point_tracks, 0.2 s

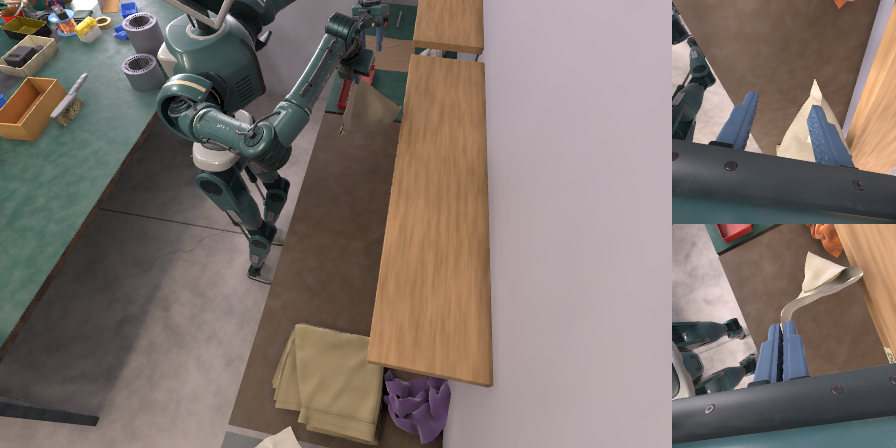R 52 -396 999, 18 9 98, 93 32 -20, 2. L 116 -588 1225, 7 81 59, 82 29 -50, 50. Base. Camera 1929, 0 -53 -85
0: (347.7, 52.8, 0.882)
1: (350.4, 76.0, 1.002)
2: (358.2, 77.9, 0.997)
10: (369.2, 4.3, 1.155)
11: (379.1, 46.5, 1.208)
12: (360.8, 45.4, 1.243)
base: (0.000, 0.000, 0.000)

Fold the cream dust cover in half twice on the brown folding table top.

0: (344.6, 55.7, 0.887)
1: (346.4, 79.0, 1.007)
2: (354.6, 80.9, 1.003)
10: (369.4, 12.2, 1.182)
11: (376.5, 53.9, 1.232)
12: (357.7, 52.0, 1.261)
